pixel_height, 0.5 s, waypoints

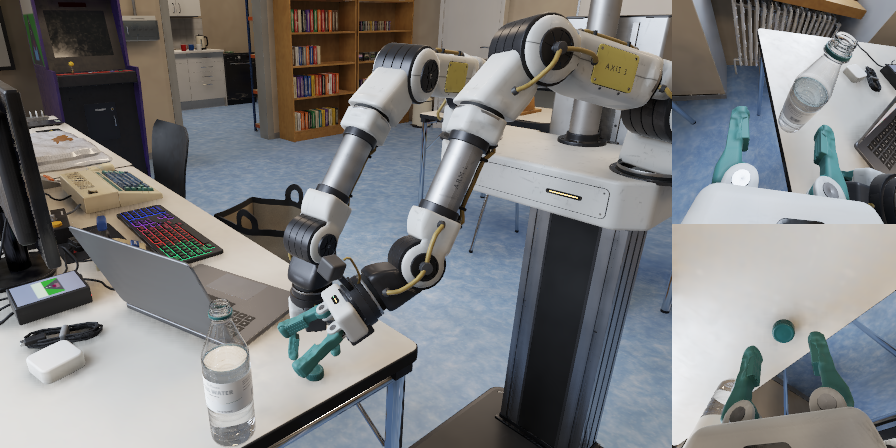R -40 489 669, 0 100 0, 99 0 15, 52. L -57 388 536, -83 49 -27, -31 0 95, 72. Camera 543, 0 38 93, 100 1 0

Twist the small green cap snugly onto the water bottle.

R314366016 L294344156
